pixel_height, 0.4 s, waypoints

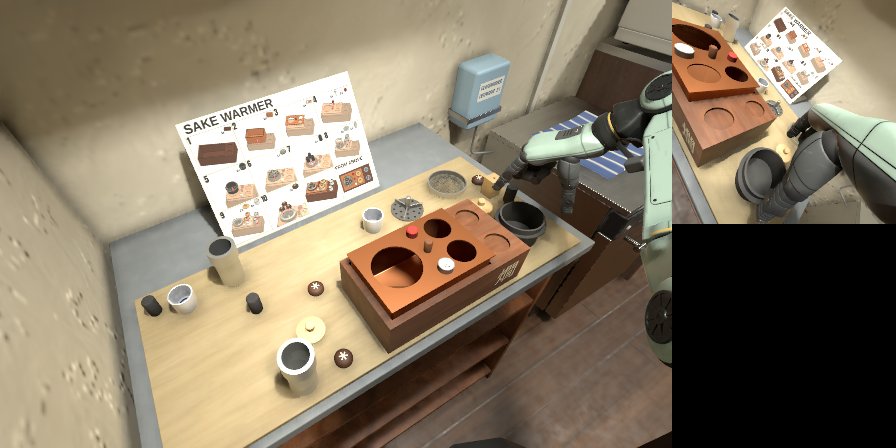R 362 518 553, -2 100 1, -82 -2 57, 79, tips 19 -11 148, 19 123 149, 8 52 89, -13 49 80. Base. Camera 651, -5 72 69, 100 7 0

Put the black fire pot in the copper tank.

R524208093500500500489t500507501i500492501m500500500r500500500 B500500500
